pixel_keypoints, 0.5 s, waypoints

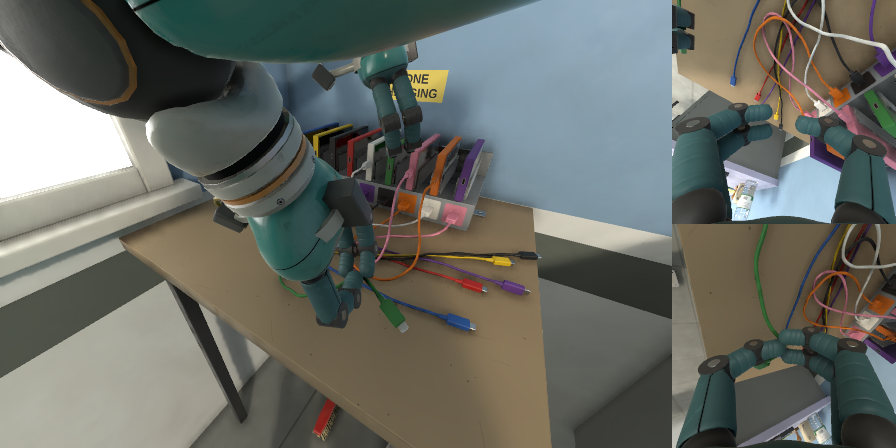R 24 55 256, 41 55 72, 19 -83 52, 0, tips 0 -7 130, 12 3 130, -12 4 130. L 86 -96 336, 30 88 37, 4 -40 92, 22, tips 0 20 129, 12 -19 130, -12 -19 130. Base. Head 29 32. Camera 252, 0 -85 -53

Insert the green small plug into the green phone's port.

R441486595517533619511510605t500509494i500493495m500493496 L542245500559391506565397494t500500500i500500500m500500500 B500500500
